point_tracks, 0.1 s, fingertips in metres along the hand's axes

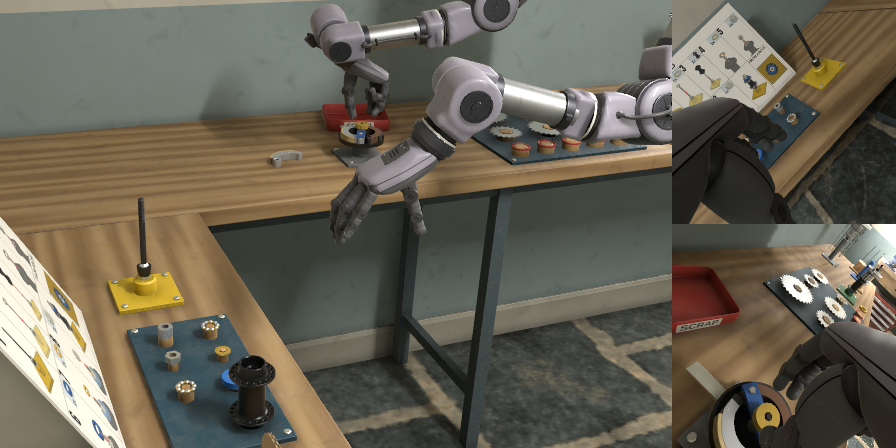R 56 -243 2007, -5 90 43, 82 -22 54, 34, tips 15 22 125, 23 71 126, 5 72 125, -11 40 66, -27 38 60. L 61 5 1317, -5 90 43, 99 -1 14, 96, tips 15 12 123, 26 -105 124, 5 -106 125, -16 -106 122, -40 -102 103. Base. Camera 1524, 5 -90 -43
0: (364.7, 54.9, 1.956)
1: (351.1, 111.5, 1.993)
2: (371.3, 107.7, 2.022)
3 thumb: (0.015, 0.022, 0.125)
4 index: (0.023, 0.071, 0.126)
5 middle: (0.005, 0.072, 0.125)
6 ring: (-0.011, 0.040, 0.066)
7 little: (-0.027, 0.038, 0.060)
10: (384.2, 146.5, 1.265)
11: (418.4, 225.9, 1.325)
12: (337.3, 227.0, 1.308)
13 thumb: (0.015, 0.012, 0.123)
14 index: (0.026, -0.105, 0.124)
15 middle: (0.005, -0.106, 0.125)
16 ring: (-0.016, -0.106, 0.122)
17 little: (-0.040, -0.102, 0.103)
base: (0.000, 0.000, 0.000)

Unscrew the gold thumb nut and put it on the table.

0: (364.8, 59.9, 1.961)
1: (350.6, 116.0, 1.999)
2: (372.2, 113.1, 2.024)
4 index: (0.022, 0.072, 0.126)
6 ring: (-0.011, 0.039, 0.066)
7 little: (-0.027, 0.038, 0.059)
10: (384.3, 146.5, 1.265)
11: (418.6, 226.0, 1.325)
12: (337.5, 227.1, 1.308)
